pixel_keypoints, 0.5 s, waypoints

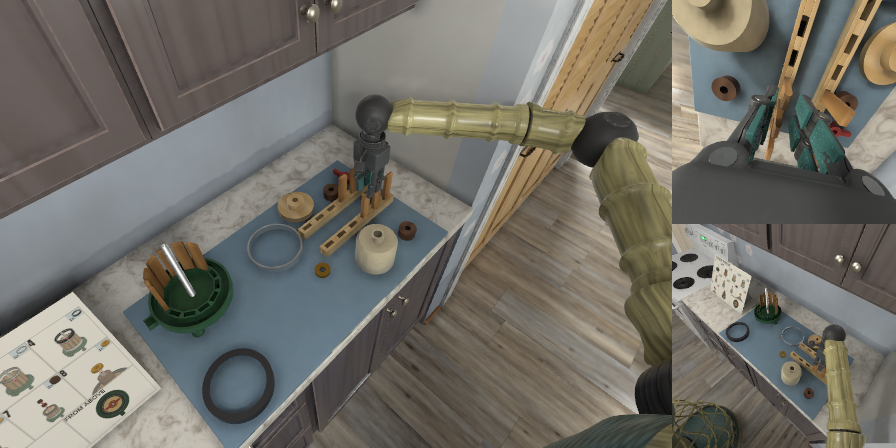R 91 -107 1060, 1 63 78, -72 -54 44, 26. Base. Camera 923, 0 -63 -78

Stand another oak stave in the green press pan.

R534400517537455515525442515 B500500500
